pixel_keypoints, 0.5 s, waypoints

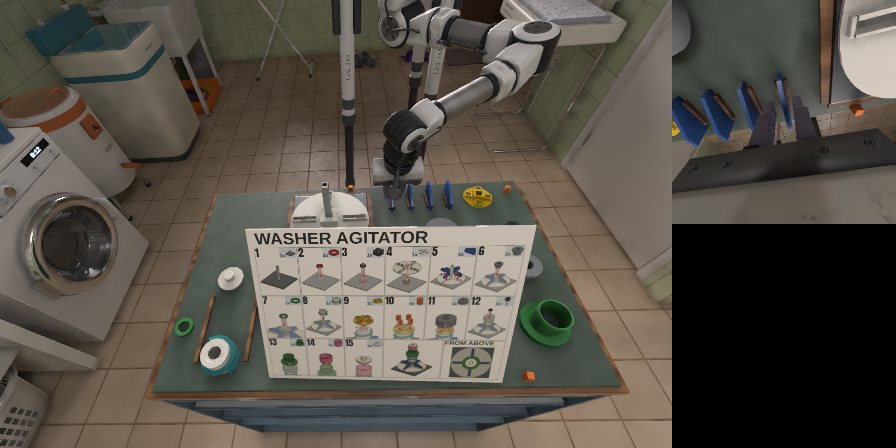R 147 -79 785, 6 45 89, -100 5 5, 23. Base. Camera 627, -7 -62 -78

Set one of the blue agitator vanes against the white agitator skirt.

R560415519559457517551458515
